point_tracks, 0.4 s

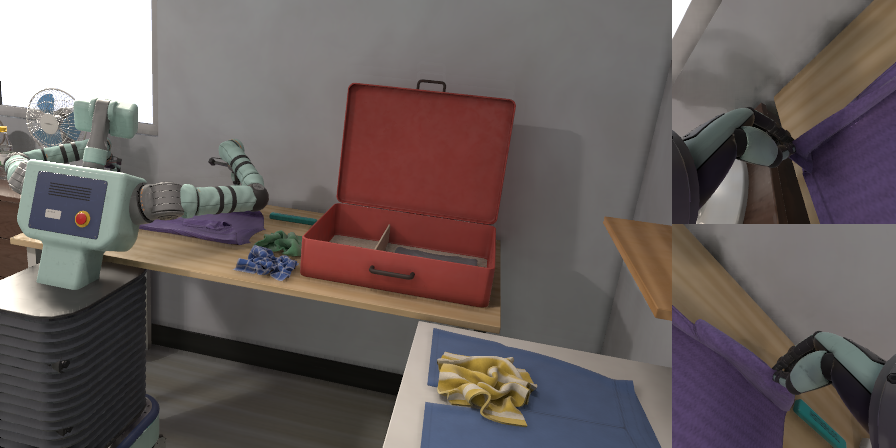R -377 -128 2369, -8 95 31, 25 -29 92, 0, tips 13 38 102, 18 45 105, 3 44 104. L -887 -156 2474, -8 95 31, -8 31 -95, 0, tips 16 -41 102, 20 -49 106, 4 -41 102. Base. Camera 748, 8 -95 -31
0: (237.6, 159.1, 2.331)
1: (235.8, 190.3, 2.360)
2: (237.8, 189.1, 2.378)
3: (0.013, 0.038, 0.102)
4: (0.018, 0.045, 0.105)
5: (0.003, 0.044, 0.104)
10: (112.7, 154.8, 2.437)
11: (112.6, 184.8, 2.465)
12: (114.7, 183.5, 2.484)
13: (0.016, -0.041, 0.102)
14: (0.020, -0.049, 0.106)
15: (0.004, -0.041, 0.102)
base: (0.000, 0.000, 0.000)

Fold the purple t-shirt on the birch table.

0: (233.4, 160.0, 2.291)
1: (231.4, 191.8, 2.318)
2: (233.6, 190.6, 2.337)
3: (0.016, 0.059, 0.091)
4: (0.016, 0.028, 0.097)
5: (0.004, 0.037, 0.100)
10: (110.1, 155.0, 2.420)
11: (110.0, 185.2, 2.448)
12: (112.1, 184.0, 2.467)
13: (0.017, -0.060, 0.091)
14: (0.016, -0.028, 0.096)
15: (0.004, -0.039, 0.101)
